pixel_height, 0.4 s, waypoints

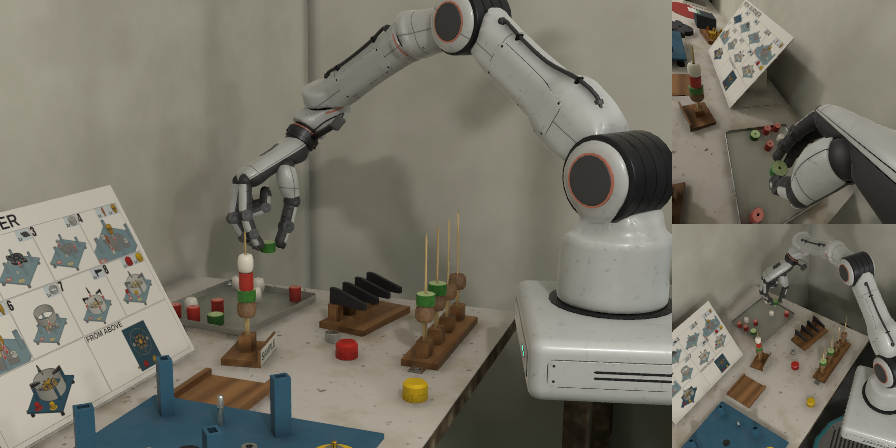R -128 391 1683, 5 98 -20, -95 -2 -30, 22, tips 21 44 177, 34 87 178, 9 88 178, -14 58 87, -31 57 78. Base. Camera 522, 0 21 98, 100 0 0

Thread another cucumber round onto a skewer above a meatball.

R307217178499474498485t500505499i500498499m500498500r500500501l501500501 B500500500
